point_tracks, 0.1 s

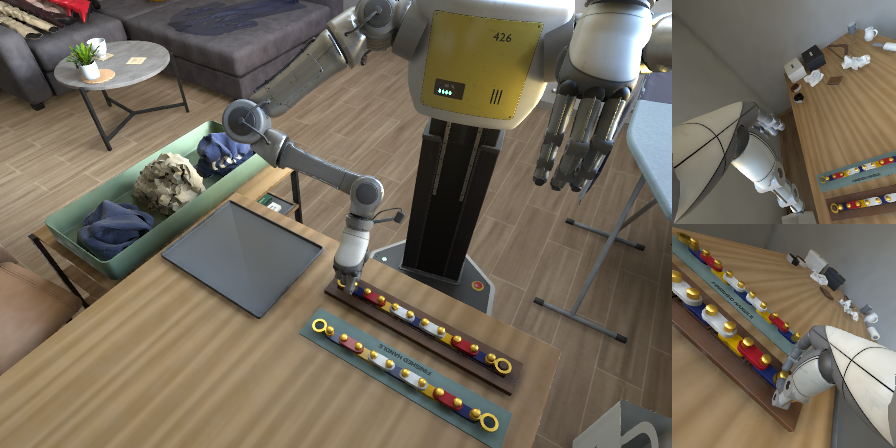R 44 147 1018, 1 71 70, -40 65 -65, 3, tips 18 39 122, 18 68 123, 7 49 67, -11 47 60. L 255 -93 488, 1 71 71, 37 -66 65, 104, tips 9 10 133, 25 -112 135, 6 -113 135, -11 -113 131. Base. Camera 863, -1 -71 -71
0: (354.1, 250.3, 0.933)
1: (354.6, 279.4, 1.025)
2: (351.2, 286.2, 1.010)
3: (0.018, 0.039, 0.122)
4: (0.018, 0.068, 0.123)
5: (0.007, 0.049, 0.067)
6: (-0.011, 0.047, 0.060)
10: (595.7, 40.0, 0.403)
11: (552.6, 117.9, 0.528)
12: (549.8, 174.5, 0.447)
13: (0.009, 0.010, 0.133)
14: (0.025, -0.112, 0.135)
15: (0.006, -0.113, 0.135)
16: (-0.011, -0.113, 0.131)
base: (0.000, 0.000, 0.000)

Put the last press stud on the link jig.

0: (354.1, 250.3, 0.933)
1: (354.7, 279.2, 1.025)
2: (351.1, 286.4, 1.010)
10: (595.9, 40.1, 0.403)
11: (552.6, 118.0, 0.528)
12: (549.8, 174.6, 0.447)
